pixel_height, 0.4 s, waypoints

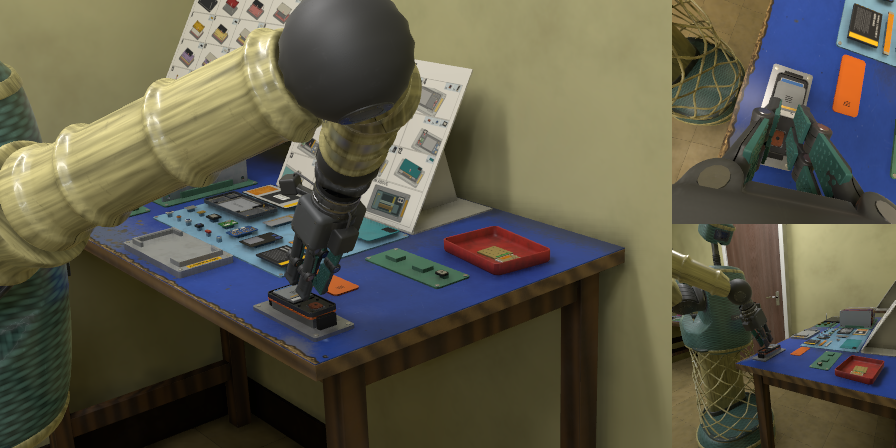R -73 573 1470, -30 87 40, 80 0 60, 18. Base. Camera 645, -2 32 95, 100 6 0

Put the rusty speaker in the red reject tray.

R308286056500500500500 B500500500
